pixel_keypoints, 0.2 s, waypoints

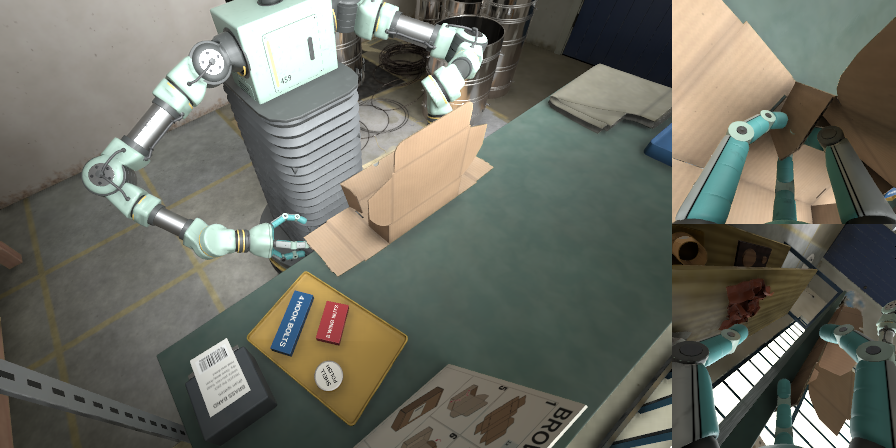R -88 42 959, 92 -1 39, 24 -77 -59, 90, tips 0 -54 147, 46 26 147, -46 26 147. L 273 -116 936, 13 83 54, 36 46 -81, 1, tips 0 7 146, 12 4 145, -5 -1 145. Base. Camera 1503, -10 -61 -78

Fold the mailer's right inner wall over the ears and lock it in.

R423507457465531463473480455t500499500i501501500m499501500 L602376509606445495593433525t500474482i461512470m532516471 B500500500
